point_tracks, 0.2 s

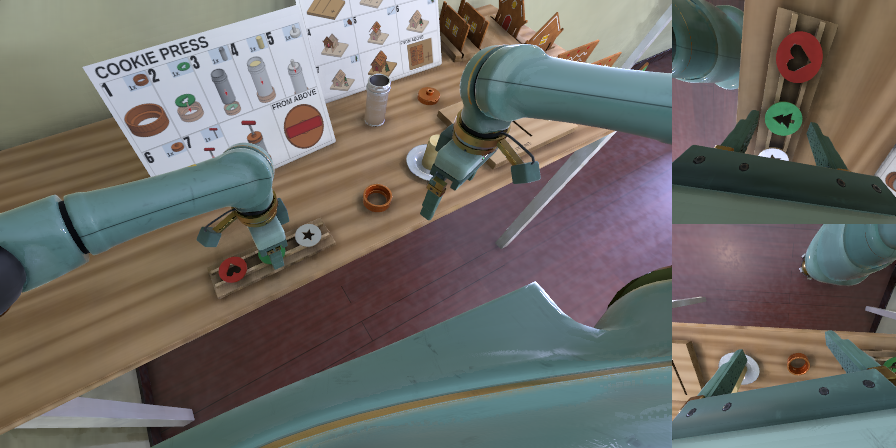R 194 -56 550, 0 52 85, -72 60 -36, 110. L -127 44 617, -1 53 85, -47 -75 47, 68. Base. Camera 589, 0 -53 -85
0: (473.8, 138.4, 0.448)
1: (469.5, 170.2, 0.574)
2: (425.0, 212.7, 0.527)
10: (256.5, 210.3, 0.516)
11: (260.7, 228.3, 0.638)
12: (277.8, 264.1, 0.597)
base: (0.000, 0.000, 0.000)

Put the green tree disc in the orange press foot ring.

10: (258.2, 215.0, 0.527)
11: (262.0, 231.6, 0.649)
12: (279.0, 266.9, 0.608)
